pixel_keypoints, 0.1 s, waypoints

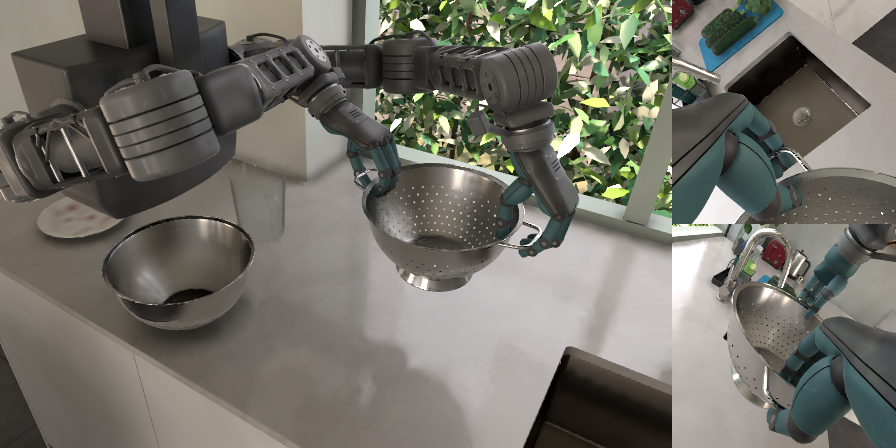R 65 -67 920, 16 89 44, 77 16 -62, 23, tips 15 29 122, 20 68 125, 5 67 125, -12 70 122. L 251 24 778, -22 72 66, -75 -56 36, 19, tips 14 -25 124, 20 -62 125, 5 -56 122, -12 -59 121. Base. Camera 712, 0 -84 -55

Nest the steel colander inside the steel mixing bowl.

R520327504522431501536435512t503530489i500477492m500486495r500493498 L707418509661512503676526510t505465487i500522492m500503498r501505498
